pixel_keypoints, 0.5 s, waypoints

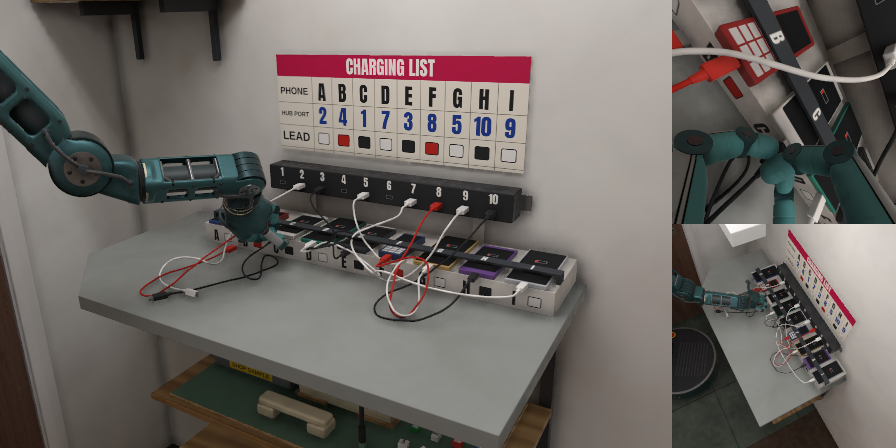R -122 23 1282, 43 36 83, 89 -34 -31, 11, tips 0 -14 136, -10 -6 124, -14 8 137. Base. Camera 491, -3 -94 -33

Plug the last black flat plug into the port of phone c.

R413479506441512505448508508t500516489i500500500m522489482 B500500500
